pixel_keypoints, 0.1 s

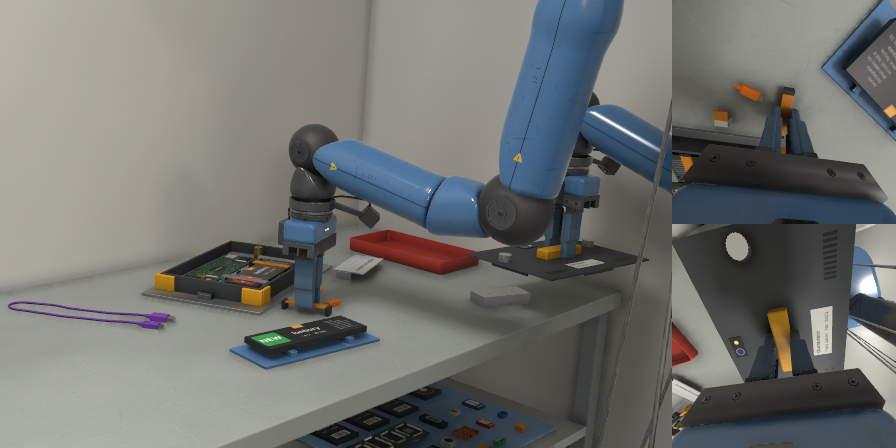R 359 38 1577, -6 97 22, 63 20 -75, 21. L -43 110 1476, -5 98 21, -35 18 -92, 13. Base. Camera 1317, 6 -97 -22

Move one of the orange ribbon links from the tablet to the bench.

R729423500716531495726536505 L474491500465614495477602504 B500500500
